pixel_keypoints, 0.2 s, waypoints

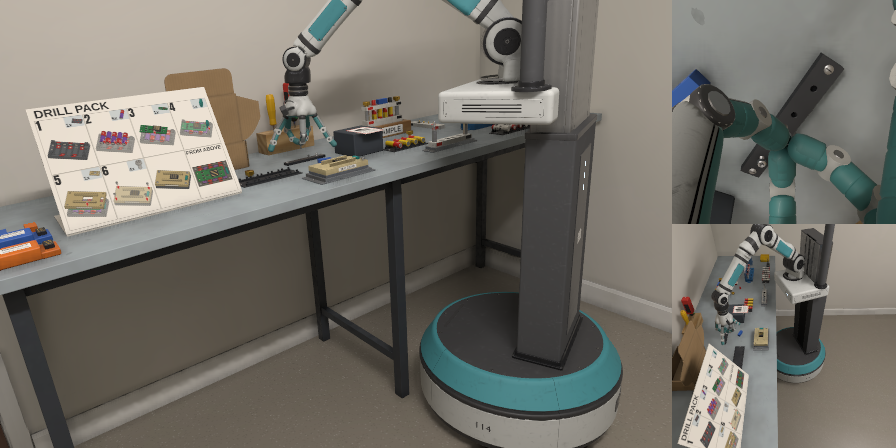R -109 -245 1592, 2 94 35, -24 -33 91, 4, tips 0 -9 132, 95 -31 143, 7 8 133, -7 7 133, -97 -32 142. Base. Camera 1183, -8 -94 -34

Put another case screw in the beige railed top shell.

R469309475466370480465368474t500503497i500500500m497498497r503498497l496499497 B500500500
